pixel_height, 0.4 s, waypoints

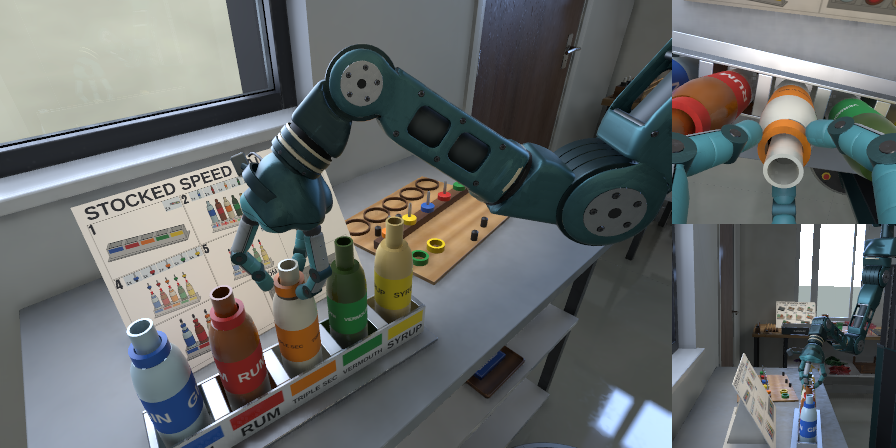R -76 298 366, -11 99 2, 96 10 25, 37, tips 0 -27 152, 23 13 152, -22 13 152. Base. Camera 503, -3 52 85, 100 6 0

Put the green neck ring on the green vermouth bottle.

R287229265500500500512t500494500i505503500m495503500 B500500500
